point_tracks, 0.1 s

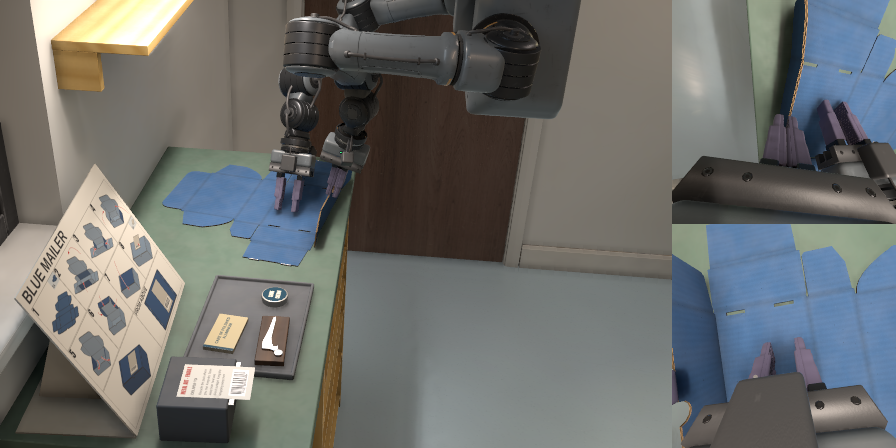R -113 -42 1953, -14 99 4, -97 -15 19, 29. L -5 -78 1909, -26 79 55, -94 -35 6, 5. Base. Camera 993, 3 -86 -51
0: (293.2, 152.7, 1.948)
1: (296.0, 206.4, 1.948)
2: (275.6, 203.3, 1.957)
10: (347.0, 142.6, 1.843)
11: (327.6, 186.2, 1.909)
12: (337.9, 190.0, 1.908)
base: (0.000, 0.000, 0.000)

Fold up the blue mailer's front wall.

0: (293.2, 157.2, 1.955)
1: (296.4, 210.7, 1.957)
2: (275.3, 207.4, 1.967)
10: (348.8, 135.6, 1.843)
11: (324.8, 178.5, 1.911)
12: (349.8, 186.3, 1.906)
